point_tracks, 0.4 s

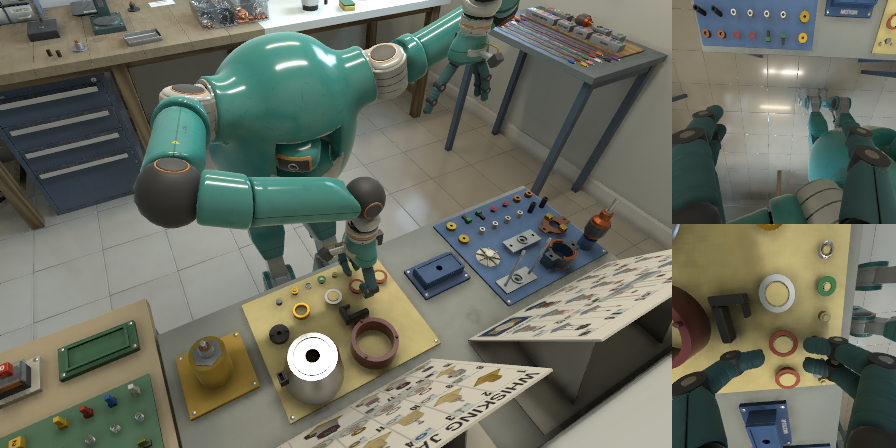R 44 119 826, -1 69 72, -42 -66 63, 37, tips 0 -28 129, 12 26 131, -12 26 130. L 268 -278 872, -1 69 73, -89 32 -32, 126, tips 0 75 145, 12 -74 147, -12 -74 147. Base. Camera 709, 1 -69 -72
0: (359.4, 241.7, 0.740)
1: (362.2, 289.4, 0.808)
2: (350.1, 269.2, 0.844)
3: (0.000, -0.028, 0.129)
4: (0.012, 0.026, 0.131)
5: (-0.012, 0.026, 0.130)
10: (469.1, 43.7, 0.785)
11: (428.5, 106.0, 0.848)
12: (480.2, 91.6, 0.895)
13: (0.000, 0.075, 0.145)
14: (0.012, -0.074, 0.147)
15: (-0.012, -0.074, 0.147)
base: (0.000, 0.000, 0.000)

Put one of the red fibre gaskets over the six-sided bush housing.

0: (359.9, 250.4, 0.755)
1: (363.3, 296.2, 0.825)
2: (350.1, 276.6, 0.859)
10: (469.2, 43.8, 0.784)
11: (428.5, 106.2, 0.848)
12: (480.3, 91.7, 0.895)
